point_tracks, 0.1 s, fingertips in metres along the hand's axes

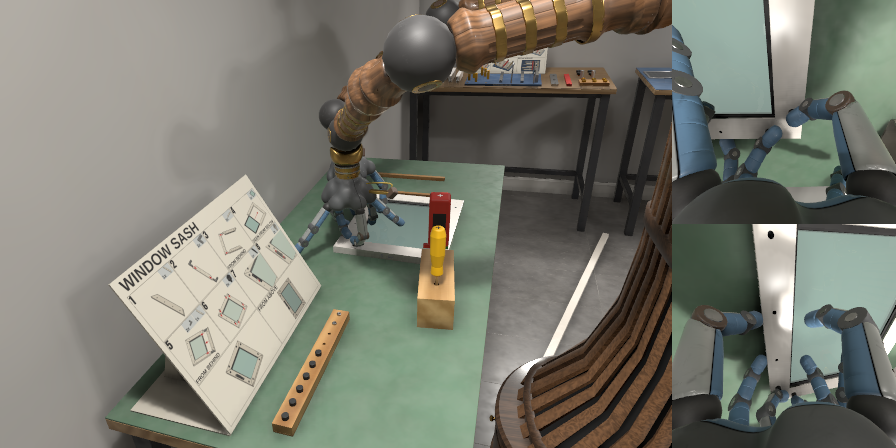R 74 -27 1394, 27 89 37, 39 25 -89, 85, tips 0 -52 179, 52 0 179, 0 52 179, -52 -1 179. L 39 43 1279, 6 89 46, 42 39 -82, 16, tips 0 18 159, 144 0 159, 0 -18 161, -145 0 158. Base. Camera 653, -6 -89 -46
0: (350.3, 173.1, 1.349)
1: (353.6, 209.1, 1.440)
2: (370.2, 217.8, 1.348)
3 thumb: (0.000, -0.052, 0.179)
4 index: (0.052, 0.000, 0.179)
5 middle: (0.000, 0.052, 0.179)
6 ring: (-0.052, -0.001, 0.179)
10: (347.9, 196.9, 1.224)
11: (353.3, 243.0, 1.265)
12: (347.1, 237.1, 1.294)
13 thumb: (0.000, 0.018, 0.159)
14 index: (0.144, 0.000, 0.159)
15 middle: (0.000, -0.018, 0.161)
16 ring: (-0.145, 0.000, 0.158)
base: (0.000, 0.000, 0.000)

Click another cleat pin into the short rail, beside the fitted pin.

0: (350.2, 173.3, 1.350)
1: (353.6, 209.3, 1.440)
2: (370.1, 217.9, 1.348)
3 thumb: (0.000, -0.051, 0.180)
4 index: (0.051, 0.000, 0.179)
5 middle: (0.000, 0.051, 0.179)
6 ring: (-0.050, 0.002, 0.179)
10: (348.1, 200.1, 1.229)
11: (354.2, 246.6, 1.266)
12: (346.6, 239.2, 1.302)
13 thumb: (0.000, 0.022, 0.167)
14 index: (0.147, 0.000, 0.158)
15 middle: (0.001, -0.022, 0.164)
16 ring: (-0.147, 0.000, 0.158)
